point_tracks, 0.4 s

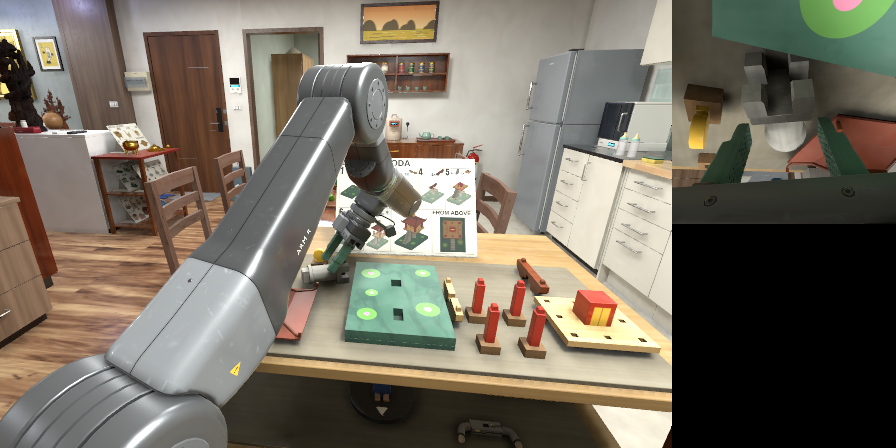R -15 92 843, -56 82 14, 25 33 -91, 58. Base. Camera 1299, 0 -94 -34
0: (356.4, 220.4, 0.826)
1: (325.3, 253.7, 0.878)
2: (332.6, 267.3, 0.807)
base: (0.000, 0.000, 0.000)

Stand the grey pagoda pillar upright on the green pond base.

0: (348.4, 230.6, 0.831)
1: (317.2, 262.9, 0.882)
2: (324.1, 277.3, 0.811)
